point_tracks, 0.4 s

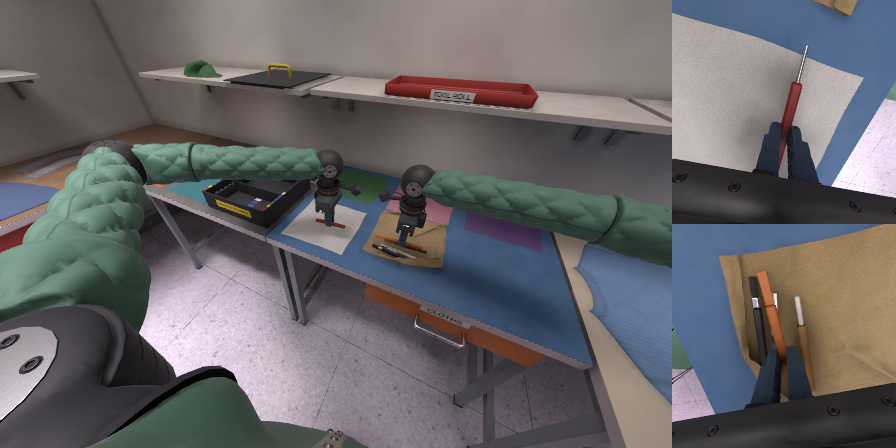R 208 52 704, 0 76 65, 39 -60 70, 9. L -21 -9 769, 0 76 65, -37 61 -70, 10. Base. Camera 1311, 0 -75 -66
0: (409.8, 209.1, 0.625)
1: (400.5, 242.6, 0.693)
2: (402.2, 236.7, 0.714)
10: (328.0, 190.6, 0.691)
11: (327.1, 223.0, 0.759)
12: (330.5, 217.8, 0.780)
base: (0.000, 0.000, 0.000)

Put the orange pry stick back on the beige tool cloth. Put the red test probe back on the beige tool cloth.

0: (419.5, 200.4, 0.666)
1: (409.9, 232.0, 0.737)
2: (411.0, 228.4, 0.751)
10: (340.6, 189.6, 0.690)
11: (339.0, 221.3, 0.762)
12: (341.2, 217.8, 0.776)
